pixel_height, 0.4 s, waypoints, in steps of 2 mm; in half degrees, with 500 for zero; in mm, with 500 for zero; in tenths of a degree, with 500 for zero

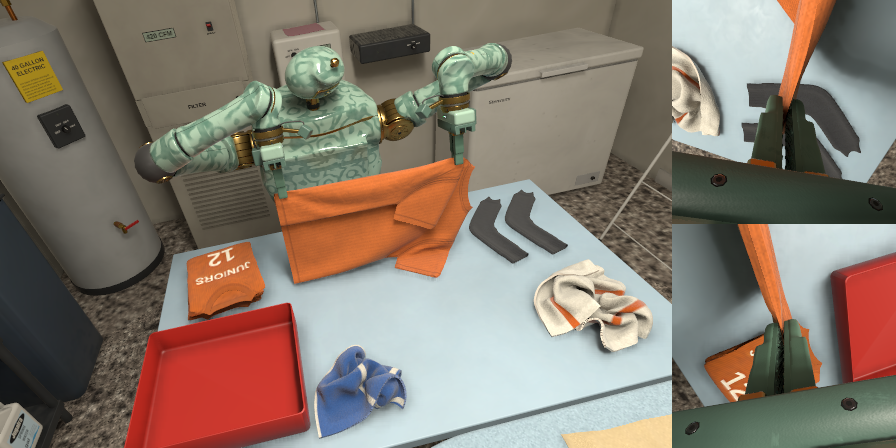R -192 511 832, 5 97 -22, 17 -23 -96, 3. L 233 513 903, 5 98 -22, -17 22 96, 5. Base. Camera 1584, -7 60 80, 99 12 0

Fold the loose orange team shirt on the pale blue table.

R284197513501500501497 L448166512501500500502 B500500500
